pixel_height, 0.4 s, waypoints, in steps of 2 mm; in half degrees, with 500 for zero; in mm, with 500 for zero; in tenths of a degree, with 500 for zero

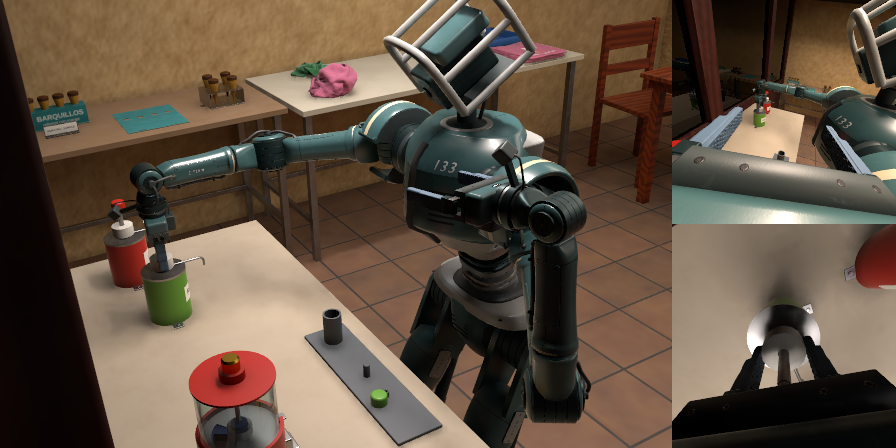R -453 799 1466, 1 100 0, -34 0 94, 53. L 143 451 1027, -66 7 75, 75 8 66, 110. Base. Camera 1751, -2 44 90, 100 5 0

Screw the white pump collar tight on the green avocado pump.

R160259476500533501495 L439186650 B500500500
